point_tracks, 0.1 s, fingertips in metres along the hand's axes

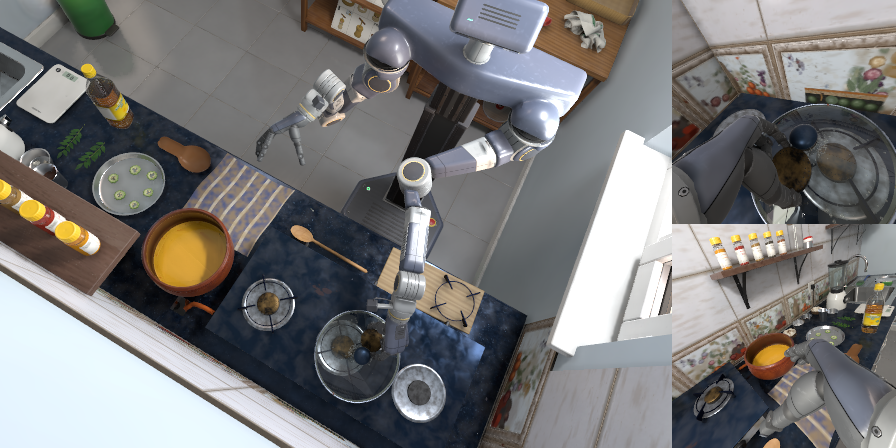R -153 -180 1184, -11 94 33, -99 -9 -10, 96, tips 15 -12 123, 21 106 124, 4 106 125, -13 107 122, -28 104 102. L 106 342 1195, -45 40 80, -23 -92 32, 46, tips 8 4 123, 21 -68 124, 6 -45 62, -11 -43 56, -22 -42 51. Base. Camera 1386, 7 -35 -93
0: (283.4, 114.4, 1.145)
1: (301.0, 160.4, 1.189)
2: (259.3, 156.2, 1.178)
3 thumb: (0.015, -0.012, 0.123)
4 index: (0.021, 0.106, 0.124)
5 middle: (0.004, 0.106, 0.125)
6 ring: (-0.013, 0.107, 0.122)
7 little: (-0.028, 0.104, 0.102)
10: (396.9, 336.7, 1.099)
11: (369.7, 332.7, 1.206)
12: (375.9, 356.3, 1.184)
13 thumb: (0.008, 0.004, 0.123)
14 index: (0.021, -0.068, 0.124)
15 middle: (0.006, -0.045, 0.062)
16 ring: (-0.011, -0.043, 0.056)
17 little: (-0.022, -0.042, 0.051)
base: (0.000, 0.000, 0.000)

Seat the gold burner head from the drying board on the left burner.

0: (285.6, 115.8, 1.141)
1: (303.1, 161.9, 1.187)
2: (261.2, 157.7, 1.175)
10: (422.6, 353.3, 1.090)
11: (394.6, 352.9, 1.193)
12: (400.4, 369.6, 1.178)
13 thumb: (0.016, -0.026, 0.123)
14 index: (0.016, -0.068, 0.124)
16 ring: (-0.010, -0.043, 0.056)
17 little: (-0.021, -0.041, 0.052)
base: (0.000, 0.000, 0.008)
